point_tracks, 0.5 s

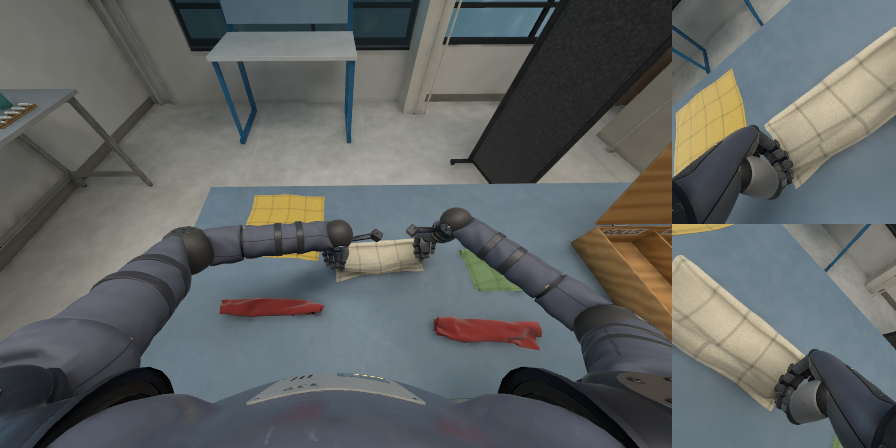R 280 110 745, 5 86 51, -11 -51 85, 0, tips 15 42 122, 21 55 125, 4 54 124, -13 51 122, -28 53 109. L 17 138 725, 4 86 52, 11 51 -85, 0, tips 16 -42 123, 20 -56 125, 4 -55 124, -12 -51 122, -28 -52 109. Base. Head 0 54. Camera 715, 0 -58 -81
0: (425.1, 225.5, 0.683)
1: (420.6, 258.1, 0.736)
2: (418.0, 254.3, 0.753)
3: (0.015, 0.042, 0.122)
4: (0.021, 0.055, 0.125)
5: (0.004, 0.054, 0.124)
6: (-0.013, 0.051, 0.122)
7: (-0.028, 0.053, 0.109)
10: (339.0, 234.8, 0.663)
11: (340.6, 267.6, 0.716)
12: (339.8, 263.5, 0.734)
13: (0.016, -0.042, 0.123)
14: (0.020, -0.056, 0.125)
15: (0.004, -0.055, 0.124)
16: (-0.012, -0.051, 0.122)
17: (-0.028, -0.052, 0.109)
base: (0.000, 0.000, 0.000)
head: (0.000, 0.948)

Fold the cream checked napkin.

0: (422.8, 227.9, 0.701)
1: (418.2, 258.9, 0.758)
2: (415.8, 255.0, 0.775)
3: (0.016, 0.049, 0.120)
4: (0.021, 0.050, 0.123)
5: (0.005, 0.054, 0.124)
10: (338.8, 237.6, 0.680)
11: (340.3, 268.8, 0.737)
12: (339.6, 264.6, 0.754)
13: (0.016, -0.049, 0.120)
14: (0.021, -0.049, 0.123)
15: (0.004, -0.054, 0.124)
17: (-0.027, -0.052, 0.109)
head: (-0.002, 0.948)
